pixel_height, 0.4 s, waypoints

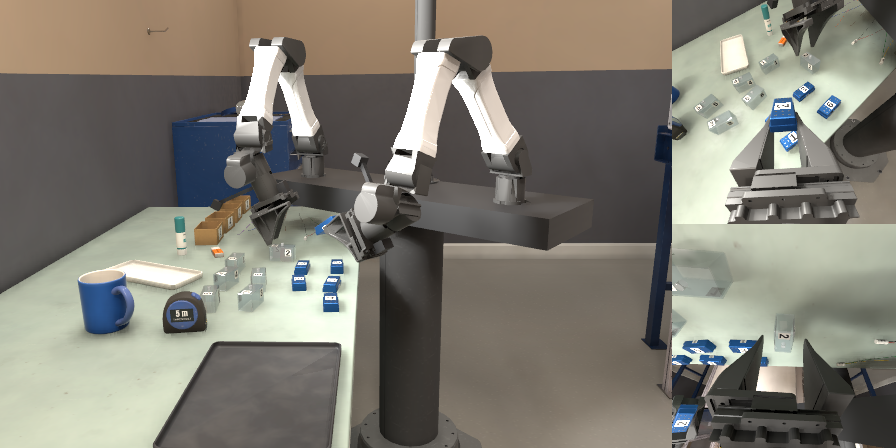R -163 372 1388, 40 91 -7, 18 0 98, 54. L -11 293 1167, -65 54 54, 67 5 74, 29. Camera 428, 0 24 97, 100 2 0

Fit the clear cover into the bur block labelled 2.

R276249023501498498500 L332226134500500500490
